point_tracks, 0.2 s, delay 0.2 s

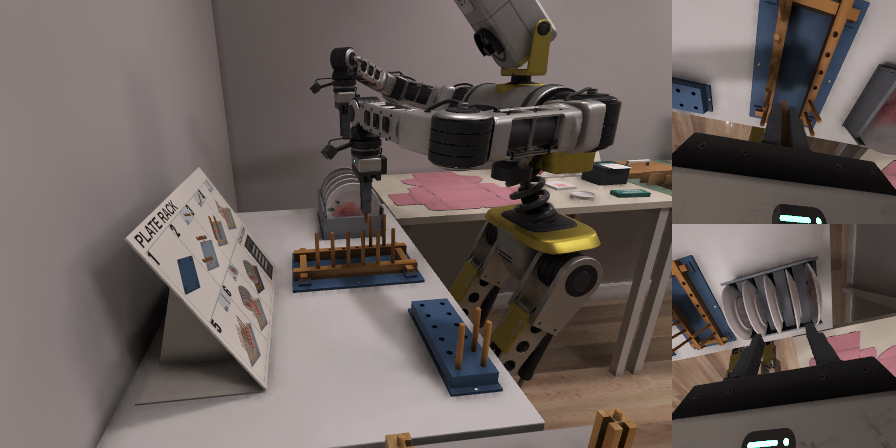R 27 -273 1190, 3 94 35, -10 -35 93, 58. L 68 -40 901, 3 94 35, -10 -34 93, 8. Base. Camera 447, -3 -94 -35
0: (343.1, 91.0, 1.148)
1: (345.5, 134.6, 1.153)
2: (342.4, 131.1, 1.227)
10: (364.5, 153.2, 0.859)
11: (363.8, 203.8, 0.914)
12: (366.0, 207.4, 0.888)
base: (0.000, 0.000, 0.000)

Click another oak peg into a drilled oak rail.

0: (343.1, 91.0, 1.148)
1: (345.5, 134.6, 1.154)
2: (342.4, 131.2, 1.227)
10: (356.9, 176.4, 0.927)
11: (356.7, 222.6, 0.978)
12: (358.0, 225.4, 0.960)
